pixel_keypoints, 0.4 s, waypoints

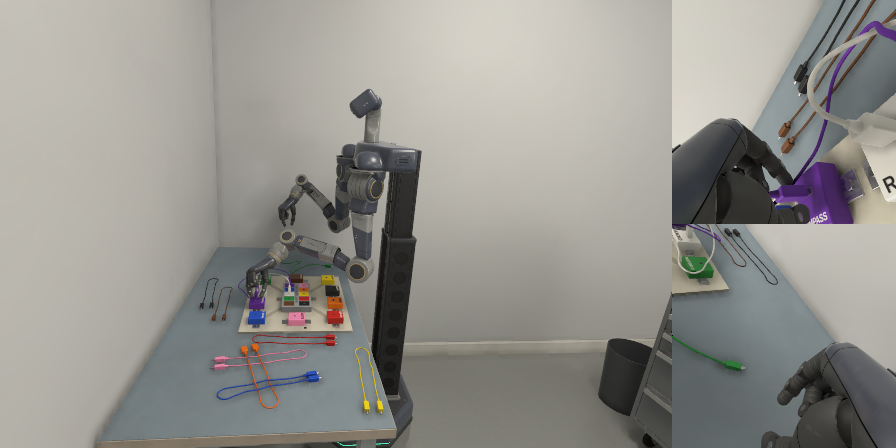R -248 -3 1874, 4 99 16, -76 13 -63, 15, tips 15 26 125, 15 69 126, 6 43 74, -10 40 66, -21 39 59. L -295 258 1331, 0 97 -25, 95 8 32, 11, tips 18 -27 125, 15 -62 125, 6 -44 72, -10 -40 64, -21 -39 57. Base. Camera 1485, 5 -96 -27

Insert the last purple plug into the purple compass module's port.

R450463500454497500449498500t500500500i500500500m500500500r500500500l501500499 L419553490422601496417602499t496496499i500500500m500500502r500500502l500500502 B500500500
